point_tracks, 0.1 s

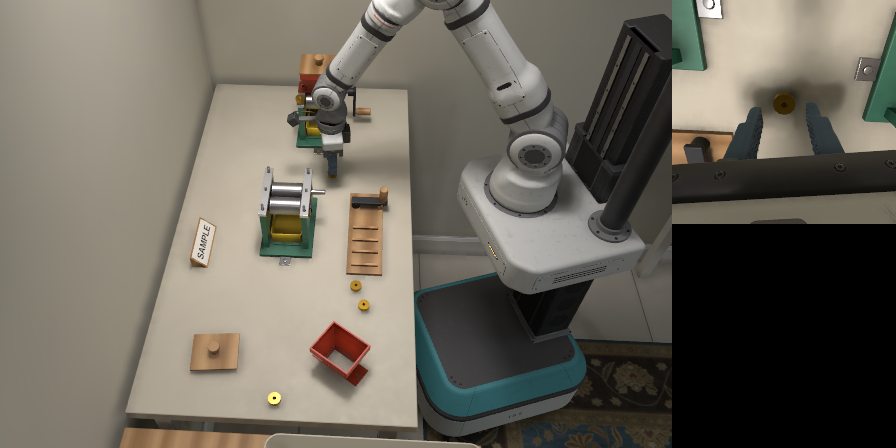R -11 -152 1540, 1 63 77, -9 -77 63, 42. Base. Camera 1142, -1 -63 -77
0: (330.0, 125.5, 1.447)
1: (331.9, 170.8, 1.520)
2: (329.7, 153.2, 1.560)
base: (0.000, 0.000, 0.000)

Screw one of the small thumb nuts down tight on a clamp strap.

0: (330.8, 129.7, 1.458)
1: (333.2, 174.5, 1.531)
2: (329.7, 157.1, 1.570)
